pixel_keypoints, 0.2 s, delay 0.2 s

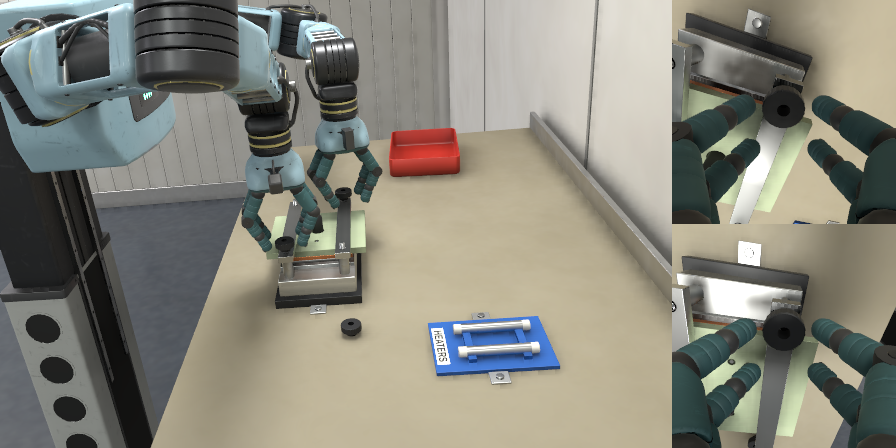R -78 16 996, 9 90 42, -99 14 -8, 37, tips 19 -26 131, 19 27 131, -19 26 131, -19 -26 131. L 18 -51 1118, 9 90 42, 96 -20 22, 38, tips 18 27 131, 19 -27 130, -19 -26 131, -19 26 131. Base. Camera 530, -9 -90 -42

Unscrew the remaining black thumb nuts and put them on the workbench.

R448403492468526467449507517t500500500i500500500m500500500r500500500 L491351503510460480487447528t500500500i500500500m500500500r500500500 B500500500
